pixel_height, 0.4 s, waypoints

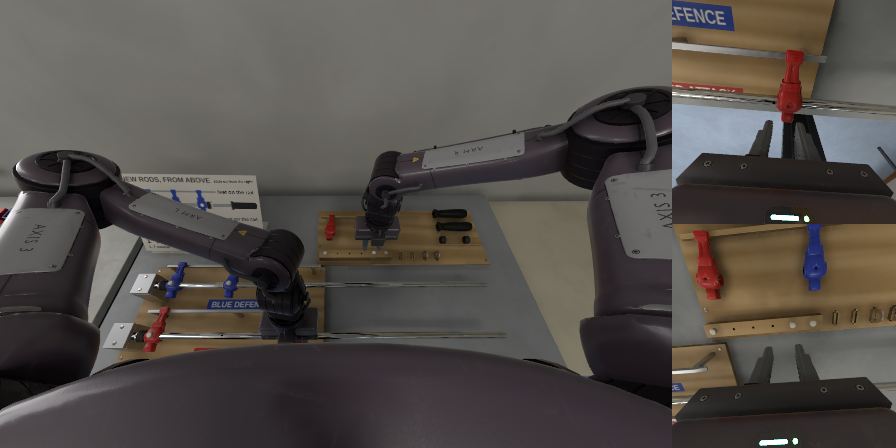R 105 601 324, 0 100 -1, 100 0 1, 31. L -93 592 67, 0 96 -27, 100 0 0, 31. Base. Head 0 56. Camera 712, 0 83 56, 100 0 0

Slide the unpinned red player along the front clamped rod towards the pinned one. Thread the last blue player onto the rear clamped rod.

R385229072501500500500 L297345120499500500500 E500500
